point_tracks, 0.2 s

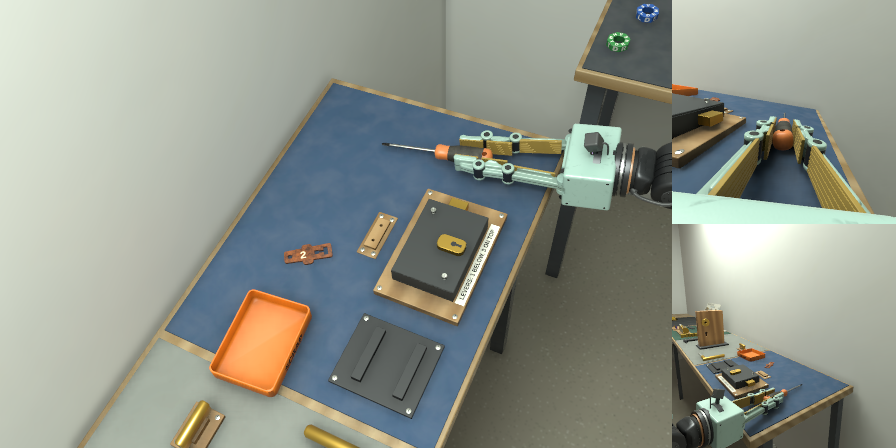R 239 -124 1236, -92 -14 35, 32 -80 51, 32. Camera 990, -13 -56 -82
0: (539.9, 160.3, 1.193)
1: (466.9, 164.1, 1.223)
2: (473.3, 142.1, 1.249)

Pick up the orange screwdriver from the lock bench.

0: (540.2, 158.4, 1.190)
1: (469.0, 155.7, 1.228)
2: (471.5, 147.1, 1.238)
